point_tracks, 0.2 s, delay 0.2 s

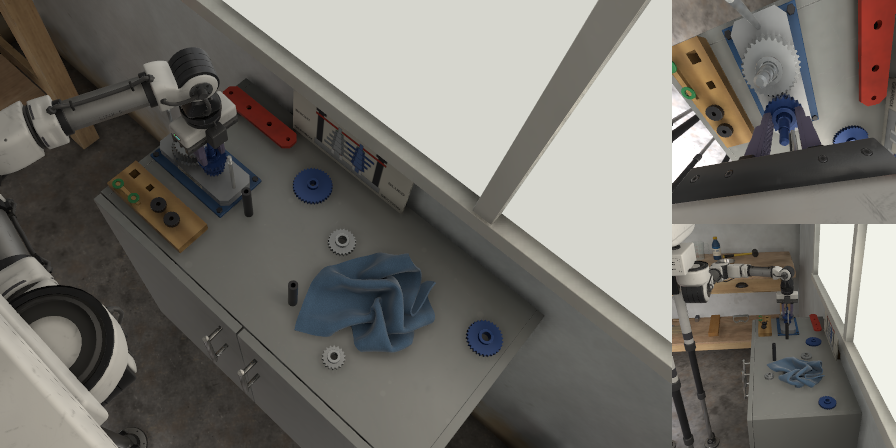R -236 -134 1146, -7 44 90, 72 -60 35, 31. Base. Camera 1081, 7 -44 -90
0: (201.5, 113.6, 1.039)
1: (199.0, 159.4, 1.137)
2: (220.5, 144.1, 1.155)
base: (0.000, 0.000, 0.000)

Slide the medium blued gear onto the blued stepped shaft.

0: (202.1, 116.7, 1.046)
1: (206.1, 157.2, 1.150)
2: (214.6, 151.2, 1.158)
